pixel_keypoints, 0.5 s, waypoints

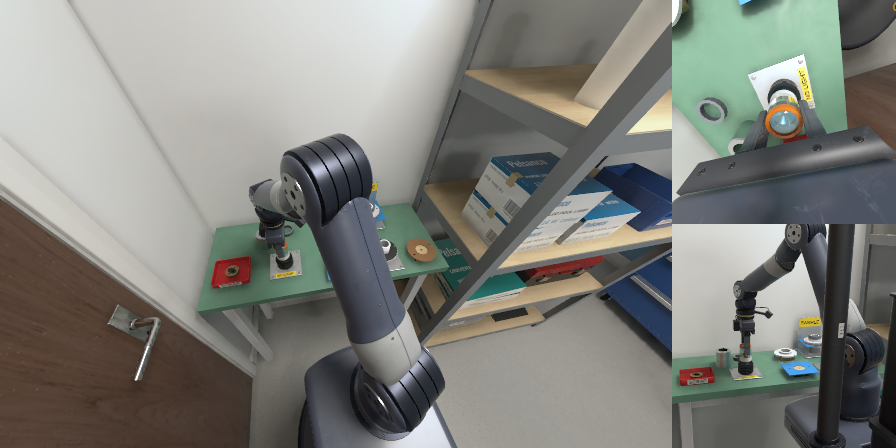R -181 79 742, 0 69 72, 16 71 -68, 43. Base. Camera 692, 0 -69 -72

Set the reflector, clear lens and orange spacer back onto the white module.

R439500509445527503445546513 B500500500
